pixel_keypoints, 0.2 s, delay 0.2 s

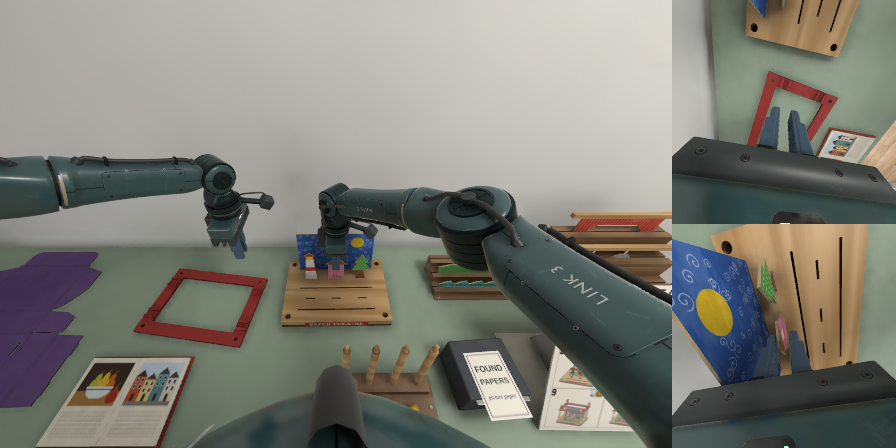R 0 104 695, 0 75 66, 2 66 -75, 16. L -227 64 613, 0 75 66, -1 66 -75, 13. Base. Head 0 41. Camera 631, 0 -75 -66

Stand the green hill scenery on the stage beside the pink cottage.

R501469412501521419501532426 L391480500 B500500500
